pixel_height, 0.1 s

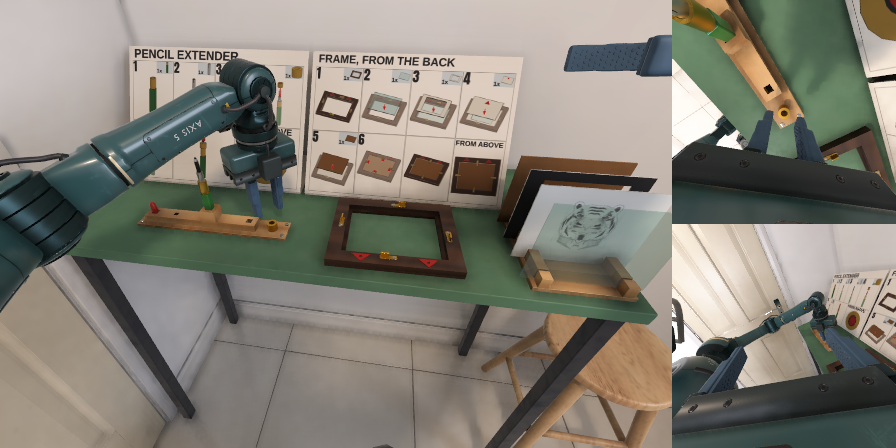R 207 47 261, -97 7 24, 25 18 95, 110. L -124 328 481, 0 100 3, 79 -1 61, 31. Base. Camera 389, 0 61 79, 100 0 0

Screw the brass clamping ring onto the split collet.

R616056342 L269208054497496499500
